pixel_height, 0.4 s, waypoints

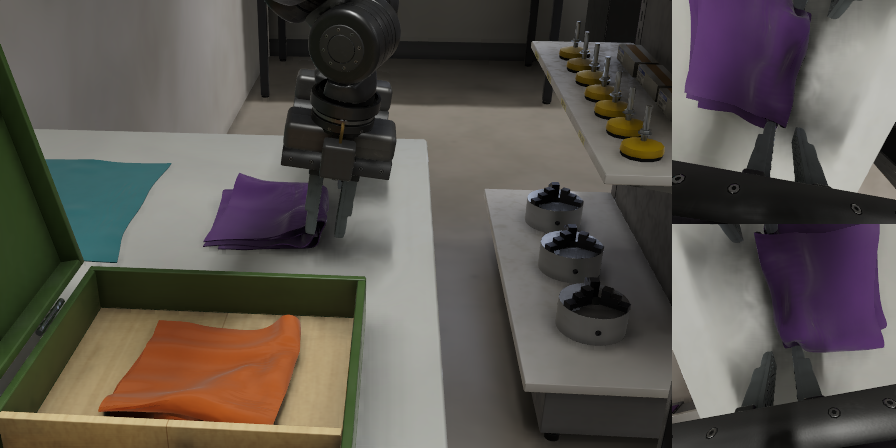R -6 397 936, -15 98 -10, -99 -14 2, 20. L -10 398 808, -14 99 10, 99 14 -2, 20. Base. Camera 432, 0 44 90, 100 0 0

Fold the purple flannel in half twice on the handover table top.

R320160054498500491511 L308208050498495492531
